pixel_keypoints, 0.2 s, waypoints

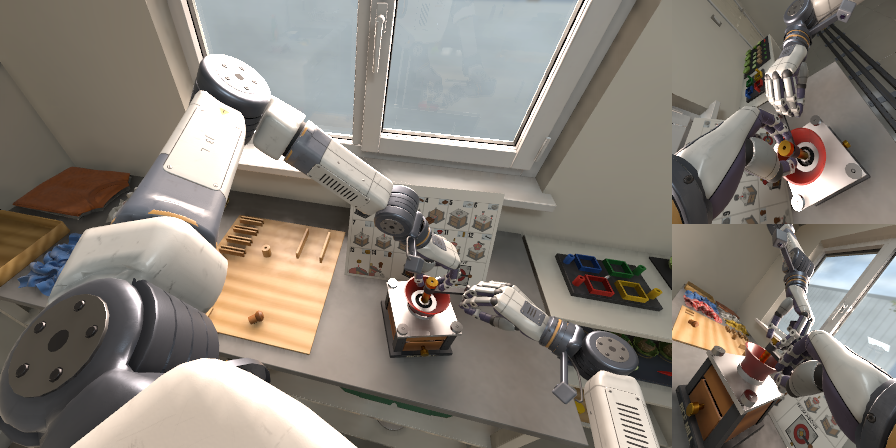R 291 183 633, -52 17 84, -51 -84 -15, 2, tips 15 38 124, 21 55 126, 4 55 126, -12 56 122, -27 58 109. L 212 130 641, -1 72 69, -100 -2 1, 30, tips 15 -24 124, 24 -69 126, 7 -70 126, -10 -40 66, -21 -39 60. Base. Camera 753, 0 -72 -69

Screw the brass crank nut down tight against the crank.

R689629501632629502627614500t500500500i500500500m500500500r500501500l500500500 L608531502585587496603583507t500500500i500499500m500500500r500500500l500500500 B500500500
